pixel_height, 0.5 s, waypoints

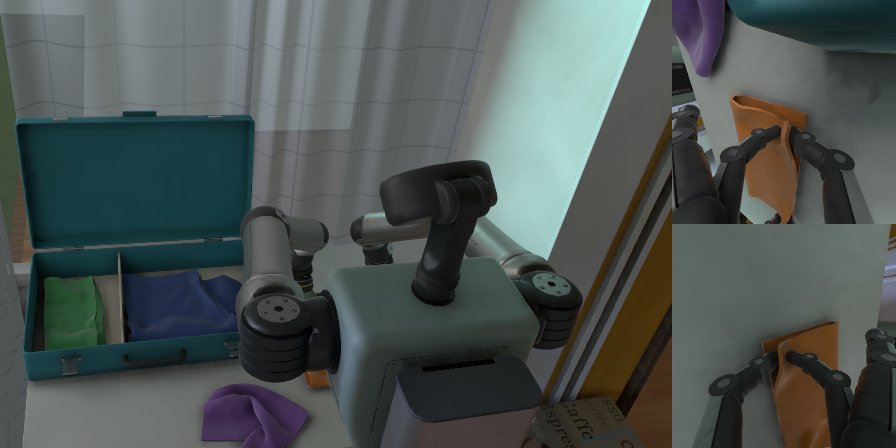R 302 1291 1291, 24 86 -46, 20 -50 -84, 5, tips 0 -13 143, 23 92 137, 0 9 145, -23 95 135. L 96 1288 1225, 21 86 -47, -21 51 83, 3, tips 0 11 145, 23 -94 136, 0 -10 147, -23 -98 133. Base. Camera 1320, 8 59 80, 99 -13 0

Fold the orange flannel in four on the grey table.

R387333030503500501518t500492501i500510492m500510502r500507494 L306343033502500501511t500507500i500492493m500495499r500495495 B500500500
